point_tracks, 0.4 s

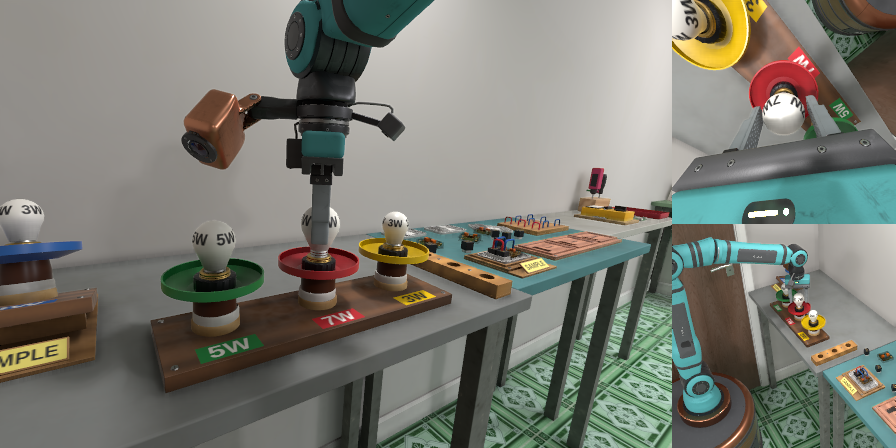R -21 5 446, -5 98 21, 4 21 -98, 60. Camera 978, 5 -98 -21
0: (322.8, 133.6, 0.421)
1: (319.3, 220.8, 0.485)
2: (318.7, 234.4, 0.407)

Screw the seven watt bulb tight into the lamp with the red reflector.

0: (323.0, 133.3, 0.421)
1: (295.4, 222.3, 0.466)
2: (346.0, 231.4, 0.426)
